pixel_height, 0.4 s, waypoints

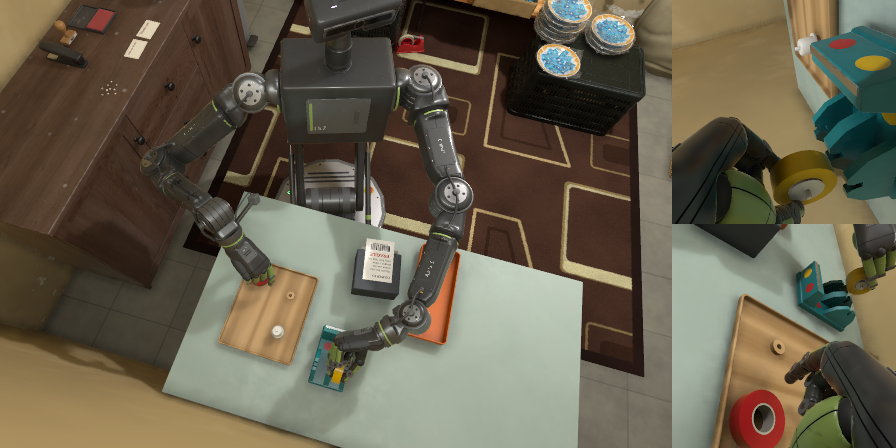R -173 1016 275, -10 99 -12, 77 0 -63, 53, tips 15 0 125, 15 94 126, 6 44 74, -10 40 66, -21 39 59. L 38 955 19, -36 43 -83, 93 5 -37, 6, tips 15 -32 124, 15 -61 125, 7 -45 63, -10 -43 56, -22 -41 51. Base. Camera 1065, 3 93 38, 100 -4 0

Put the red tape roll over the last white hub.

R258273028500499500492t500506500i500495500m500500499r500500500l501500500 L337373094501498502494t501492498i501508498m500500501r500501500l500500500 B500500500
